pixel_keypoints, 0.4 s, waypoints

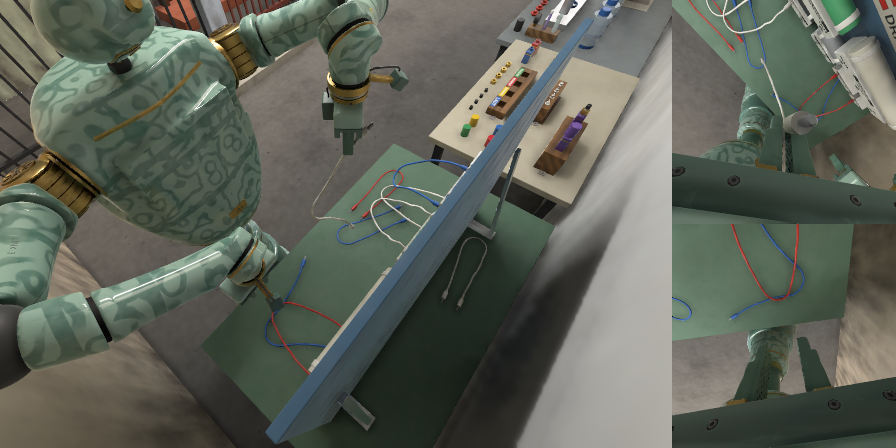R -176 138 702, -8 42 90, -56 73 -39, 30. L 24 -154 625, 2 52 85, -3 85 -52, 5. Base. Camera 1859, -6 -51 -86

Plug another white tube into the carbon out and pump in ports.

R412568500 L512304500511388503511377498 B504495504
